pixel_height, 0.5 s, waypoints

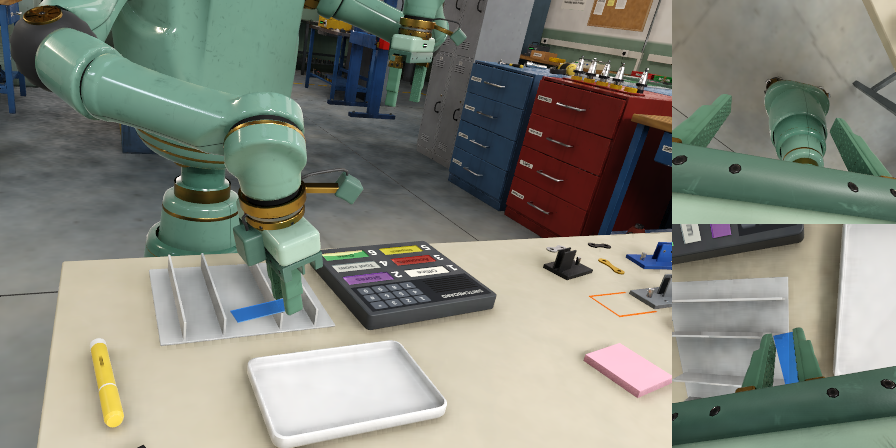R -15 327 551, 18 96 24, 55 10 -83, 21. L 162 155 1101, 0 100 0, -52 0 -85, 110. Camera 381, 5 38 92, 99 -14 0

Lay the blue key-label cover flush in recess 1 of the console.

R404259061502511490494 L403097226
